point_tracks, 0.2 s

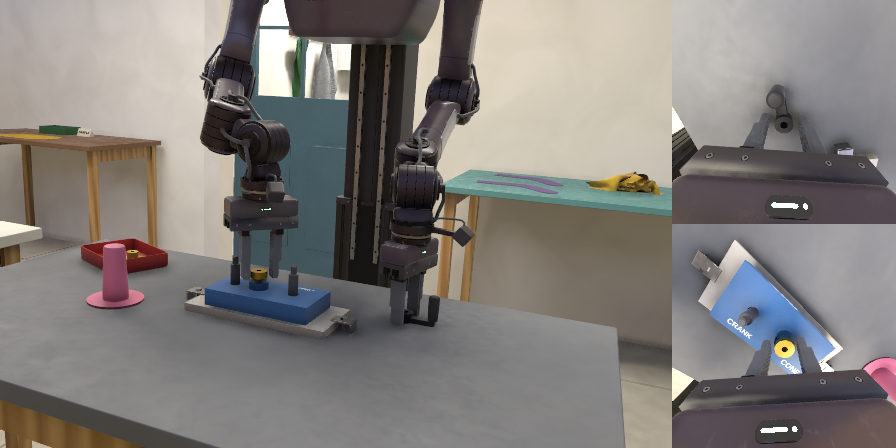R -124 76 996, -5 98 21, -91 4 -42, 37. L 113 145 1002, -5 98 21, -59 14 -79, 42. Base. Camera 362, 5 -98 -21
0: (260.7, 197.1, 0.971)
1: (275.3, 268.4, 1.008)
2: (241.9, 271.1, 0.985)
10: (409.8, 240.3, 0.977)
11: (394.5, 316.4, 0.977)
12: (413.6, 306.7, 1.027)
base: (0.000, 0.000, 0.000)

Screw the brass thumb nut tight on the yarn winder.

0: (260.3, 196.9, 0.971)
1: (270.9, 266.3, 1.018)
2: (245.6, 272.9, 0.975)
10: (409.9, 240.3, 0.977)
11: (394.6, 316.4, 0.977)
12: (413.7, 306.7, 1.027)
